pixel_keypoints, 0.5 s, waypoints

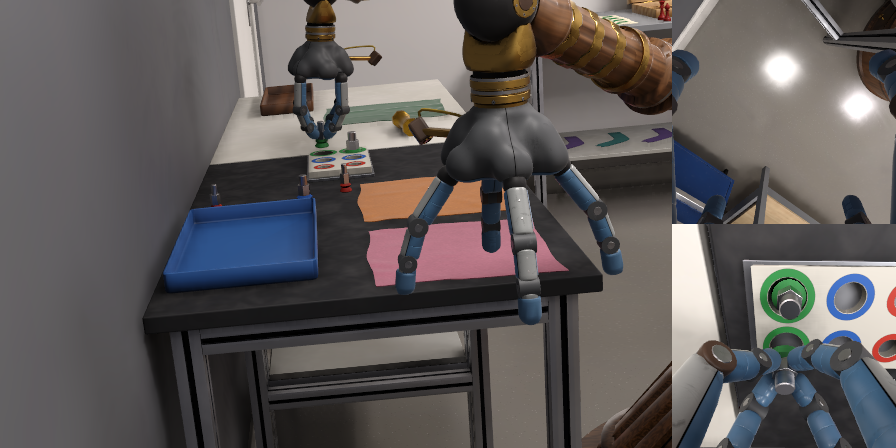R -30 -192 2028, 0 96 28, -68 21 -70, 17, tips 0 -18 178, 19 0 178, 0 19 178, -18 0 178. L 183 49 1061, 9 95 28, -2 -28 96, 195, tips 0 110 179, 110 0 179, 0 -110 179, -110 0 179. Base. Camera 1255, -9 -95 -28

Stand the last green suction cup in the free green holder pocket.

R486283502490369499482372504t500508495i487501493m500487493r512499494 L665403500653522500691621500 B500500500
